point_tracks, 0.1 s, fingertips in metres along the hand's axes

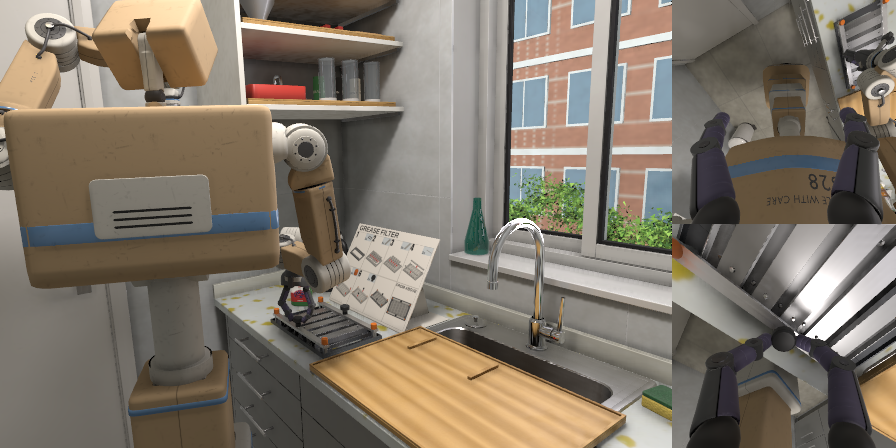R -112 273 1313, 3 99 17, 94 3 -34, 24, tips 0 -21 145, 0 20 146. L -412 -134 1145, 4 98 17, 98 -7 19, 126, tips 0 75 146, 0 -74 147. Base. Camera 552, -4 -98 -17
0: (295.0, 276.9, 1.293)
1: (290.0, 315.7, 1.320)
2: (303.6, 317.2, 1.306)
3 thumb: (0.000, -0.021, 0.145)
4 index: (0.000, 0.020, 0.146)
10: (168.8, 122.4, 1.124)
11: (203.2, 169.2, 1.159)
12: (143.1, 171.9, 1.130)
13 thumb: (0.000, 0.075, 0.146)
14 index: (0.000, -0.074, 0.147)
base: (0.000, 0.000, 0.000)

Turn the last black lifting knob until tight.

0: (294.8, 276.6, 1.294)
1: (290.2, 315.5, 1.321)
2: (303.3, 317.1, 1.305)
3 thumb: (0.000, -0.022, 0.146)
10: (168.8, 122.4, 1.124)
11: (203.1, 169.2, 1.159)
12: (143.0, 171.9, 1.130)
